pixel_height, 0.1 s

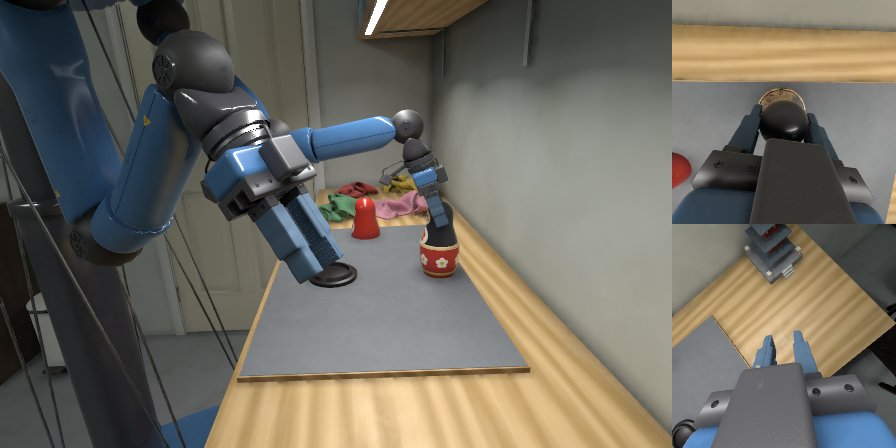R -28 154 352, 50 81 -30, -52 0 -85, 28. L 230 293 885, 34 94 -7, -19 0 -98, 60. Base. Camera 449, -2 32 95, 100 6 0

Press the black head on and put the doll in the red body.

R315258296 L439215157500500500513 B500500500
